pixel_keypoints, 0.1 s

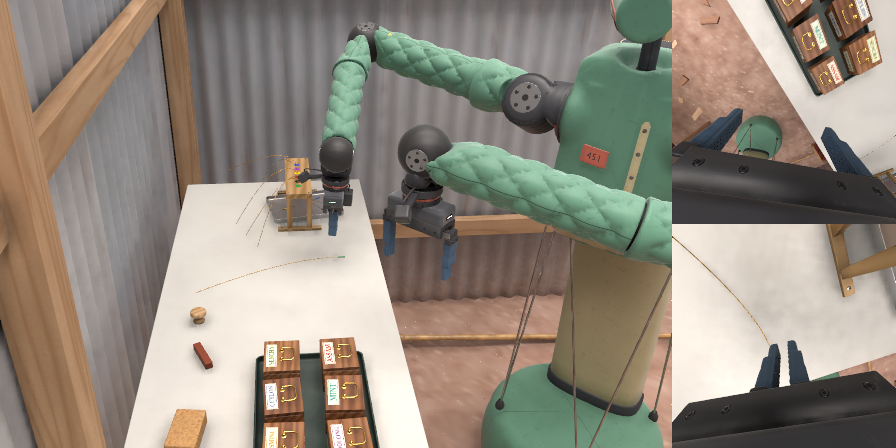R -8 13 1772, -5 87 49, 10 -49 87, 12. L 144 64 1217, 0 87 49, -76 -31 56, 110. Camera 1740, 0 -87 -49

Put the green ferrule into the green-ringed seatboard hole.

R496463495495530494496520494 L583463500549534500610572500
